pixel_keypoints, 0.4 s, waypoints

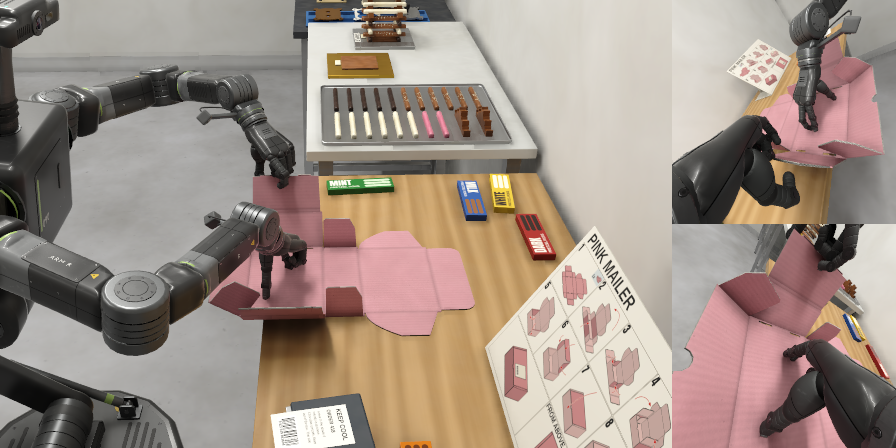R -116 108 1471, 1 84 54, 38 -51 77, 96, tips 15 -12 123, 23 105 125, 6 107 125, -10 40 66, -21 39 59. L -135 -80 1562, 13 90 41, -63 -25 74, 28, tips 16 -17 107, 16 -77 108, 6 -44 72, -10 -40 66, -21 -39 60. Base. Camera 896, 0 -84 -54

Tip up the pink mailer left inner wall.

R440510507430607505454564503t501500500i500501499m499506501r500500500l500500499 L409342522413417521423424521t500500500i500499501m500500502r500500500l500500501 B500500500
